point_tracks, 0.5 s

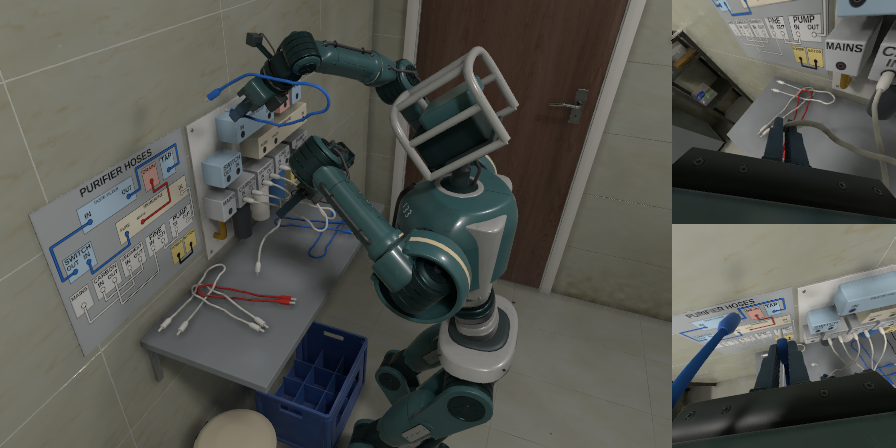R -204 -232 1049, -68 39 63, 39 -53 75, 13. L -140 -28 1281, -72 69 -1, -10 -8 99, 5. Base. Camera 1763, 1 -83 -56
0: (271.9, 79.6, 0.974)
1: (233.5, 115.1, 1.037)
2: (242.0, 109.4, 1.062)
10: (314.3, 179.7, 1.283)
11: (280.4, 211.7, 1.293)
12: (280.3, 212.2, 1.268)
base: (0.000, 0.000, 0.000)

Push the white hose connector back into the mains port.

0: (272.0, 79.5, 0.974)
1: (235.3, 113.8, 1.042)
2: (240.4, 110.4, 1.057)
10: (333.8, 189.5, 1.286)
11: (298.1, 217.6, 1.310)
12: (296.9, 218.2, 1.290)
